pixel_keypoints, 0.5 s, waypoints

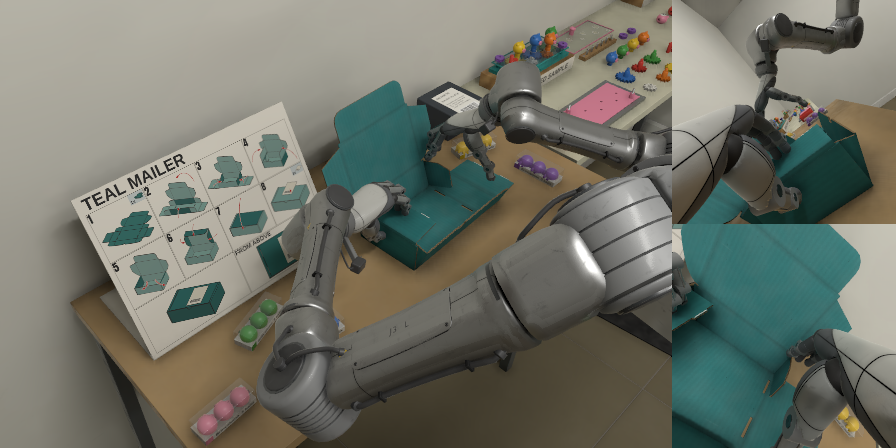R 254 -118 1336, 8 78 62, -72 -39 58, 104, tips 8 -21 127, 25 123 130, 7 124 128, -11 124 125. L 107 -4 1243, 37 29 88, -58 81 -2, 47, tips 13 -19 134, 25 -82 135, 6 -82 136, -11 -83 131. Base. Camera 916, 0 -73 -68

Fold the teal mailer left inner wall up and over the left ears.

R623344505t500500500i500504497m500500501r500499500 L534466501545514501563477501t500500500i500502500m501501500r500500500 B500500500
